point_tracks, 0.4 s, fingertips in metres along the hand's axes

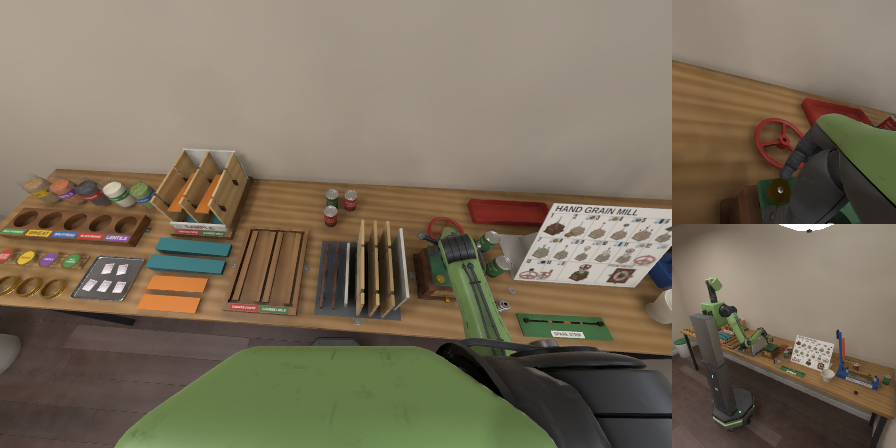R 331 81 744, -6 49 87, 64 -65 41, 18, tips 15 24 125, 15 69 125, 7 44 74, -10 40 66. Base. Head 0 58. Camera 803, 0 -53 -85
0: (453.1, 230.6, 0.640)
1: (431.9, 251.4, 0.736)
2: (437.2, 243.5, 0.752)
3 thumb: (0.015, 0.024, 0.125)
4 index: (0.015, 0.069, 0.125)
5 middle: (0.007, 0.044, 0.074)
6 ring: (-0.010, 0.040, 0.066)
base: (0.000, 0.000, 0.000)
head: (0.000, 1.011)

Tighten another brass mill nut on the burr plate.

0: (449.1, 227.3, 0.642)
1: (431.4, 249.9, 0.736)
2: (435.5, 241.4, 0.752)
